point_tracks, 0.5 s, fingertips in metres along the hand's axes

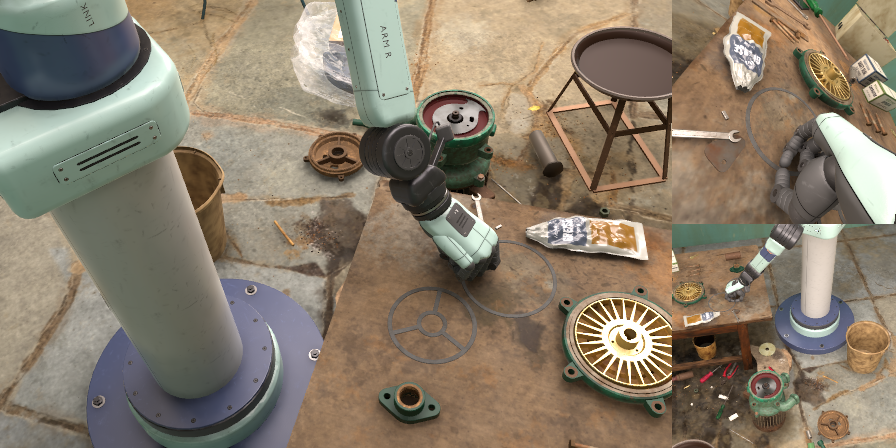R 195 67 954, 7 63 77, 85 36 -37, 0, tips 18 35 106, 20 52 107, 6 44 64, -10 41 57, -21 41 52. Camera 1187, -6 -64 -77
0: (472.4, 216.0, 0.862)
1: (458.4, 264.6, 0.958)
2: (470.7, 269.8, 0.950)
3 thumb: (0.018, 0.035, 0.106)
4 index: (0.020, 0.052, 0.107)
5 middle: (0.006, 0.044, 0.064)
6 ring: (-0.010, 0.041, 0.057)
7 little: (-0.021, 0.041, 0.052)

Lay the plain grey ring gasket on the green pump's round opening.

0: (475.4, 205.3, 0.843)
1: (460.6, 256.0, 0.939)
2: (473.2, 261.2, 0.932)
3 thumb: (0.018, 0.041, 0.104)
4 index: (0.020, 0.047, 0.106)
5 middle: (0.006, 0.045, 0.063)
6 ring: (-0.010, 0.042, 0.057)
7 little: (-0.022, 0.042, 0.051)
